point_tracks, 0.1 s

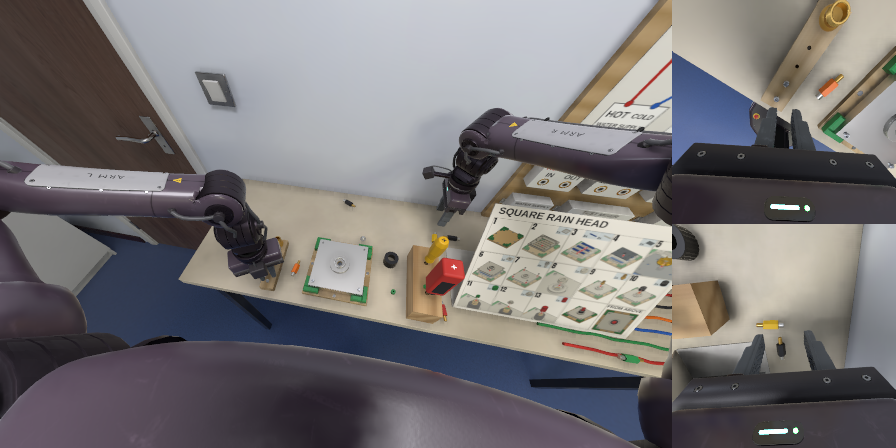R 320 -28 679, 0 59 81, 21 -79 57, 50. L -181 132 590, 1 59 81, 94 -28 19, 18. Base. Camera 635, 0 -58 -81
0: (458.4, 185.2, 0.582)
1: (441.3, 223.0, 0.659)
2: (440.0, 205.2, 0.699)
10: (252.3, 250.9, 0.493)
11: (273.5, 270.7, 0.594)
12: (259.1, 275.2, 0.586)
base: (0.000, 0.000, 0.000)

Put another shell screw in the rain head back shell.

0: (458.5, 185.2, 0.582)
1: (441.4, 223.0, 0.659)
2: (440.1, 205.2, 0.699)
10: (248.8, 253.9, 0.506)
11: (269.9, 272.8, 0.607)
12: (255.7, 277.2, 0.600)
